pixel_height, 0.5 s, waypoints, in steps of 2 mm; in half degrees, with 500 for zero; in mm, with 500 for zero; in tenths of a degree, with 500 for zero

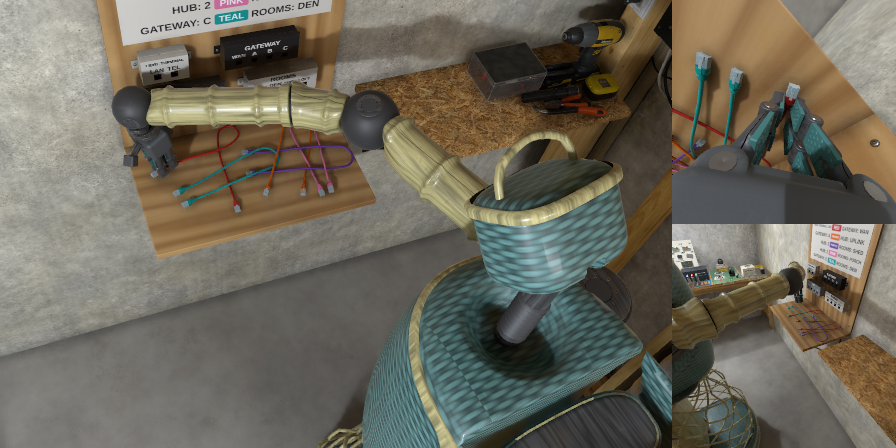R -239 1325 1040, 17 97 16, -72 1 69, 11. Base. Camera 2260, 10 82 56, 99 -12 0

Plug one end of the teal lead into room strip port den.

R162166462501498501511 B500500500
